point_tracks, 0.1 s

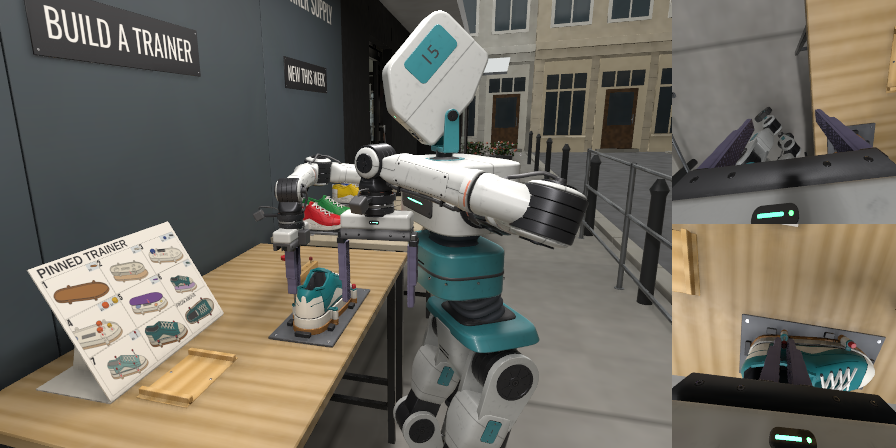R -109 167 1179, 3 97 23, 30 -23 93, 11. L 81 140 861, 4 97 22, -95 -3 30, 115. Base. Camera 526, -3 -97 -23
0: (291.2, 242.7, 1.152)
1: (291.2, 288.8, 1.165)
2: (295.8, 284.5, 1.194)
10: (376.3, 235.3, 0.834)
11: (343.6, 293.0, 0.881)
12: (412.5, 298.7, 0.840)
base: (0.000, 0.000, 0.000)

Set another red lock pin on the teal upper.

0: (291.3, 244.2, 1.153)
1: (292.1, 289.4, 1.171)
2: (295.0, 286.7, 1.189)
